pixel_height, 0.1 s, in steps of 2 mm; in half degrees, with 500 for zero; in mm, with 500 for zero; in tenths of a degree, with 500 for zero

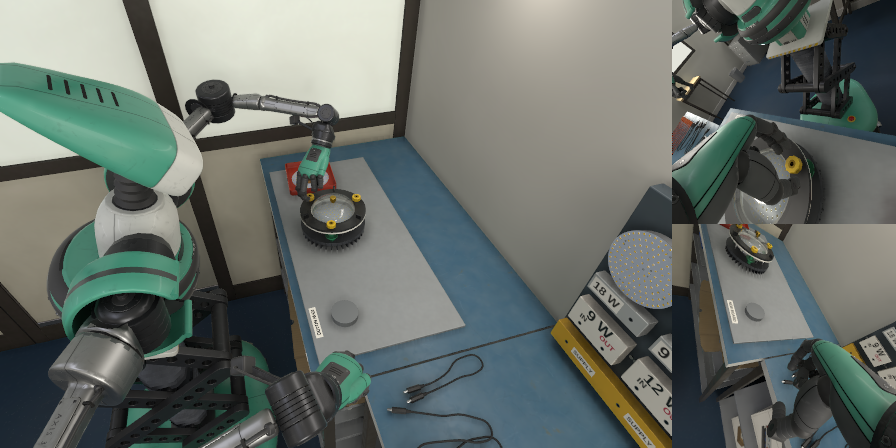R -12 649 291, 1 100 1, 50 -1 87, 30, tips 16 16 107, 16 78 107, 6 43 74, -10 40 66, -21 39 60. L -86 688 912, 0 100 0, 44 0 90, 39, tips 15 -20 124, 23 -74 126, 6 -74 125, -10 -39 65, -21 -40 58. Base. Camera 1605, -1 67 74, 100 1 0

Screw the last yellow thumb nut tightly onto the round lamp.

R333396478500500500501t500499501i500501500m500500500l500500500 L308183471501493500528t500516500i500484500m500484500r500500501l501500501 B500500500
